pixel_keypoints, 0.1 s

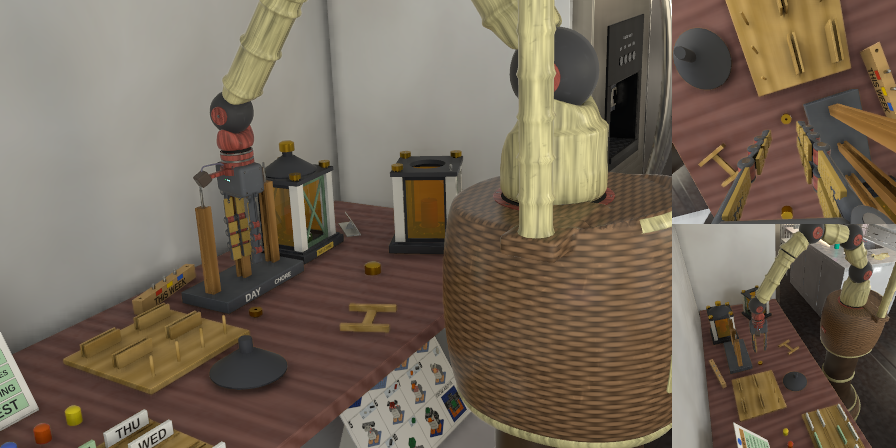R -174 52 1650, 8 95 32, -65 -19 74, 41. Base. Camera 697, -7 -95 -31

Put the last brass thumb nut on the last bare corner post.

R408488511423578510405568510 B500500500
